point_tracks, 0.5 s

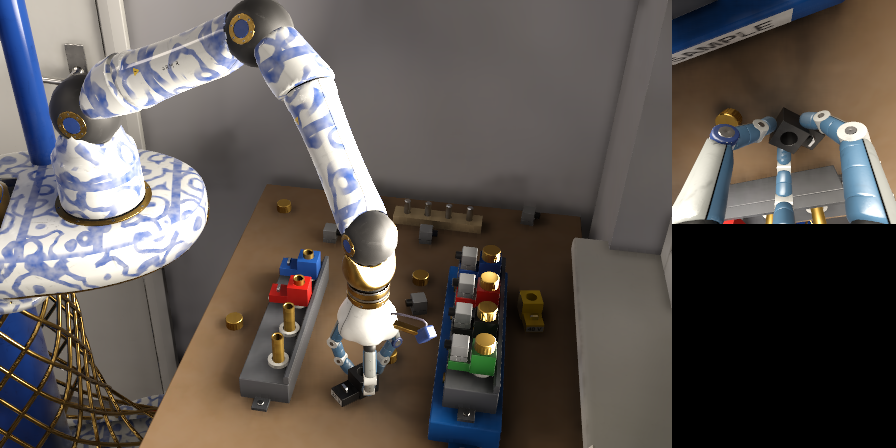R 46 223 1254, 0 81 58, -84 32 -44, 34, tips 0 -18 147, 25 15 147, -24 14 147. Base. Camera 1758, 0 -82 -58
0: (366.9, 311.0, 1.184)
1: (380.2, 364.0, 1.266)
2: (350.5, 378.1, 1.242)
3: (0.000, -0.018, 0.147)
4: (0.025, 0.015, 0.147)
5: (-0.024, 0.014, 0.147)
base: (0.000, 0.000, 0.000)

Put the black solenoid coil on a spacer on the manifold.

0: (362.3, 295.8, 1.174)
1: (370.9, 353.2, 1.251)
2: (350.7, 361.0, 1.237)
3: (0.000, -0.009, 0.142)
4: (0.010, 0.006, 0.141)
5: (-0.008, 0.005, 0.140)
